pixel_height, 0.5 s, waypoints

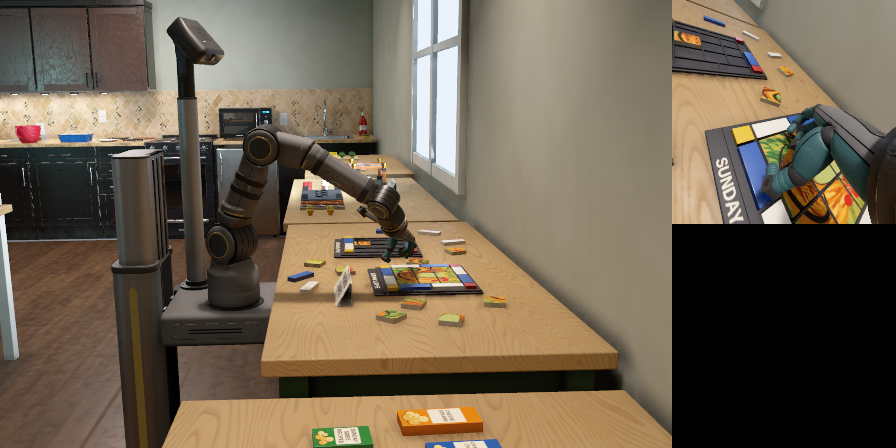R 152 429 1716, -19 95 25, 80 0 60, 33, tips 13 8 92, 13 71 93, 5 37 62. Base. Camera 476, 0 19 98, 100 1 0

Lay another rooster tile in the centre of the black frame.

R426281048495564498500t500500500i500501500m500500500 B500500500
